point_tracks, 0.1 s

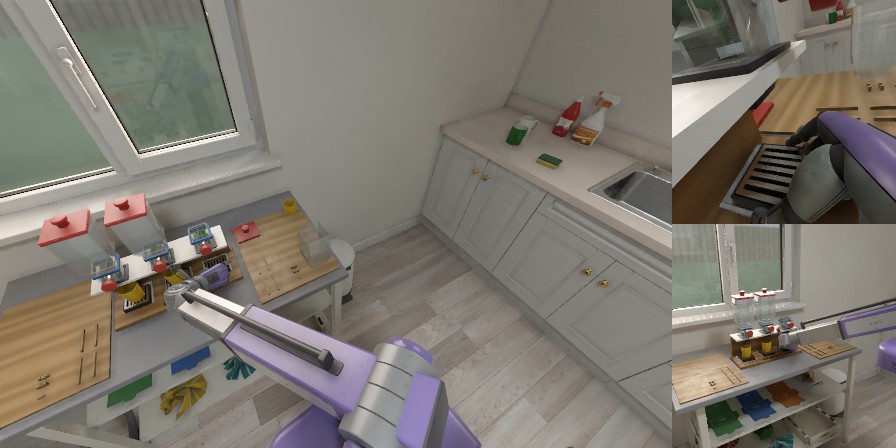R -452 162 1024, -38 -3 92, 87 -35 35, 48, tips 17 1 122, 15 95 121, 7 32 70, -8 29 64, -17 31 57. Base. Camera 874, 0 -71 -71
0: (214.9, 272.0, 0.913)
1: (206.7, 269.4, 1.012)
2: (224.9, 262.2, 1.036)
3: (0.017, 0.001, 0.122)
4: (0.015, 0.095, 0.121)
5: (0.007, 0.032, 0.070)
6: (-0.008, 0.029, 0.064)
7: (-0.017, 0.031, 0.057)
base: (0.000, 0.000, 0.000)

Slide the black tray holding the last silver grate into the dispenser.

0: (214.8, 271.9, 0.913)
1: (206.2, 269.5, 1.012)
2: (225.3, 262.0, 1.036)
3: (0.016, -0.003, 0.122)
4: (0.015, 0.098, 0.120)
6: (-0.008, 0.029, 0.066)
7: (-0.016, 0.031, 0.058)
